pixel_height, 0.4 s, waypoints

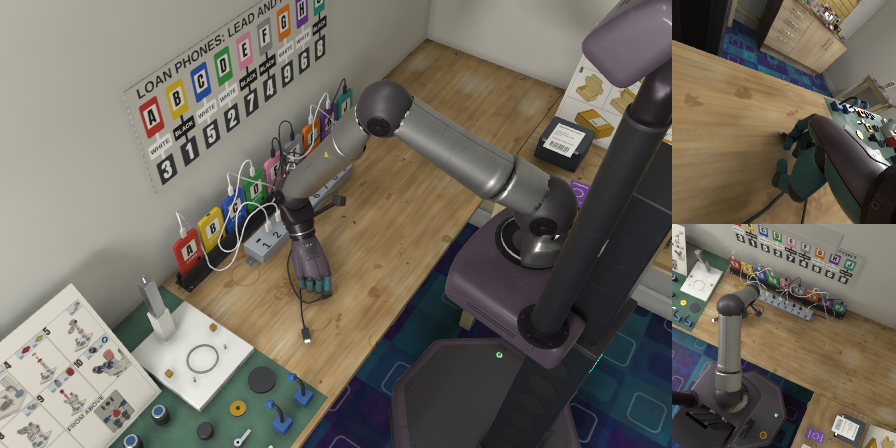R -37 1163 804, 0 100 0, 37 0 -93, 6, tips 18 31 107, 18 62 108, 7 43 74, -10 40 66, -22 39 60. Base. Camera 1168, 0 76 65, 100 0 0

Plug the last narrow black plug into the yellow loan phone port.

R318282013500500500506t500497500i499505500m500500500r500500500l500500500 B500500500
